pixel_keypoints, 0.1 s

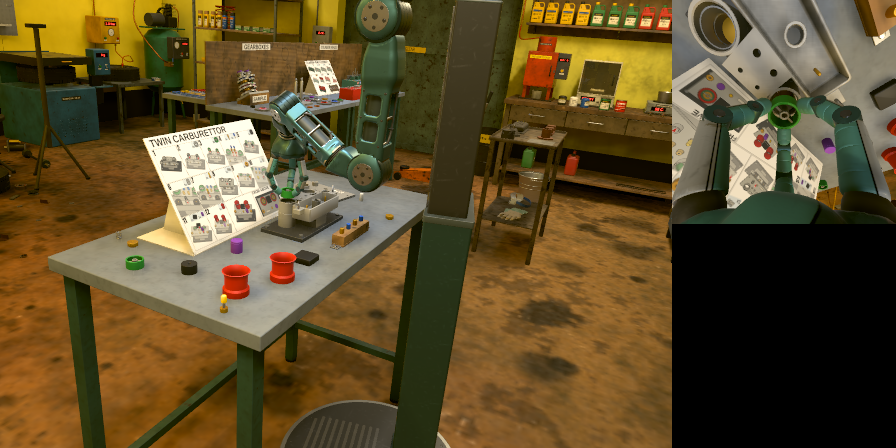R -132 -97 1462, -7 93 35, -12 34 -93, 34, tips 0 -26 152, 22 13 152, -22 13 152. Base. Camera 545, 7 -94 -35

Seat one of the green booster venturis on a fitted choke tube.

R453384501452445496450451506t500511496i488491495m513490494 B500500500
